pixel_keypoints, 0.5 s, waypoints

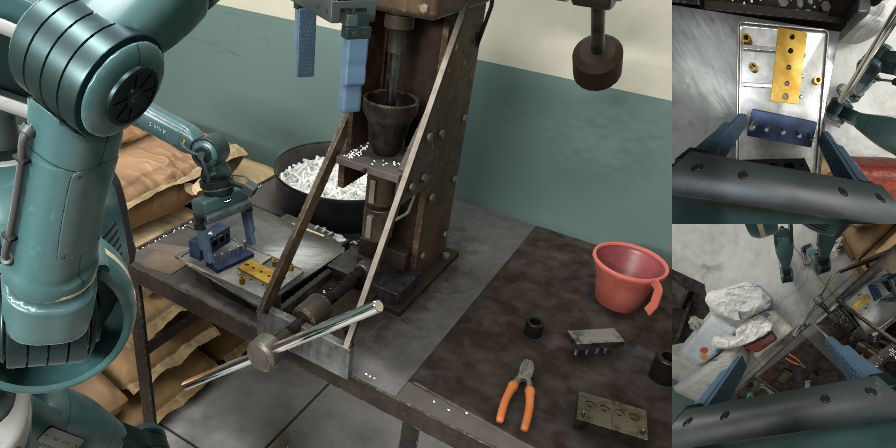R -11 -151 677, -6 87 49, -41 -47 78, 110. L -222 50 1338, 13 94 32, -68 32 -65, 100. Base. Camera 800, 6 -87 -49

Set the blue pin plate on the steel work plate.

R495122500 L383455501377547508412524495 B500500500
